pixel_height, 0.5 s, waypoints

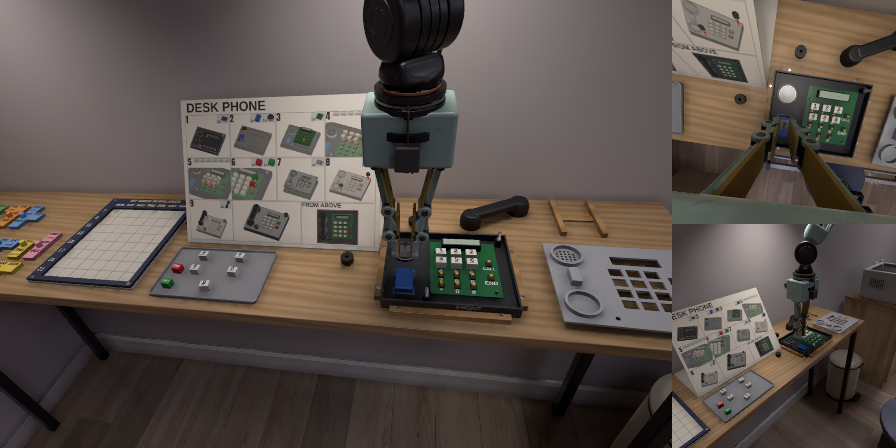R 71 428 494, -2 100 1, 98 2 -17, 17. Camera 520, -6 61 79, 99 11 0

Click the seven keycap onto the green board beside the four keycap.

R442252073499501498483
